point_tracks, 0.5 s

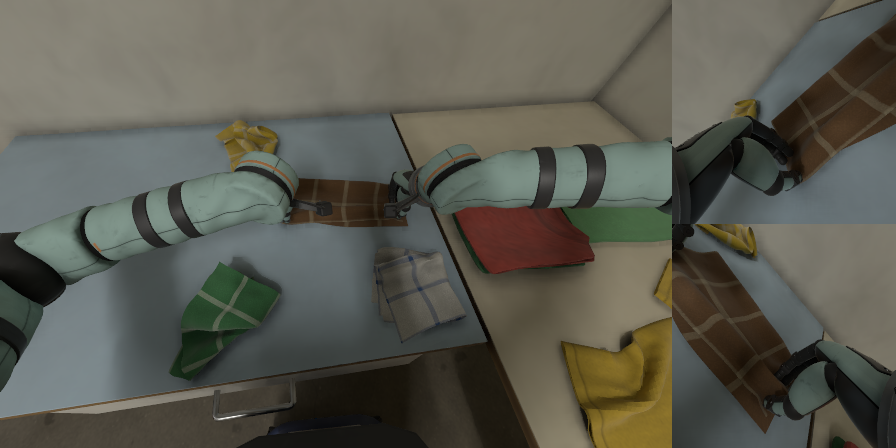R 122 -35 551, -3 56 83, -14 -82 55, 23, tips 13 20 104, 18 54 105, 4 57 105. L -96 -24 538, -2 56 83, 14 82 -55, 17, tips 12 -23 104, 17 -54 105, 3 -52 105. Base. Head -5 38. Camera 567, 2 -58 -82
0: (411.2, 160.6, 0.452)
1: (398.7, 214.1, 0.539)
2: (393.0, 197.2, 0.563)
3: (0.013, 0.020, 0.104)
4: (0.018, 0.054, 0.105)
5: (0.004, 0.057, 0.105)
10: (276.6, 165.3, 0.438)
11: (286.4, 218.3, 0.527)
12: (285.6, 203.0, 0.548)
13: (0.012, -0.023, 0.104)
14: (0.017, -0.054, 0.105)
15: (0.003, -0.052, 0.105)
base: (0.000, 0.000, 0.000)
head: (-0.087, 0.664)

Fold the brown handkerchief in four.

0: (411.5, 163.6, 0.450)
1: (400.2, 220.4, 0.533)
2: (392.2, 196.7, 0.566)
3: (0.013, 0.010, 0.104)
4: (0.018, 0.061, 0.105)
5: (0.004, 0.064, 0.105)
10: (277.1, 167.8, 0.438)
11: (287.0, 223.6, 0.523)
12: (285.9, 202.2, 0.552)
13: (0.013, -0.017, 0.105)
14: (0.018, -0.061, 0.105)
15: (0.003, -0.057, 0.105)
